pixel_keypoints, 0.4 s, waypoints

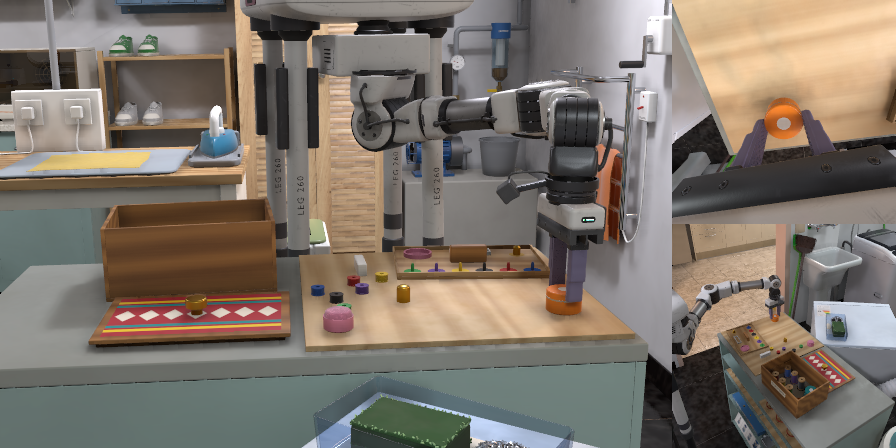R 314 85 1131, 1 97 23, -14 -23 96, 46. Base. Camera 390, -2 -97 -23

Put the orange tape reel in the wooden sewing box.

R680413512684548517669533508 B500500500
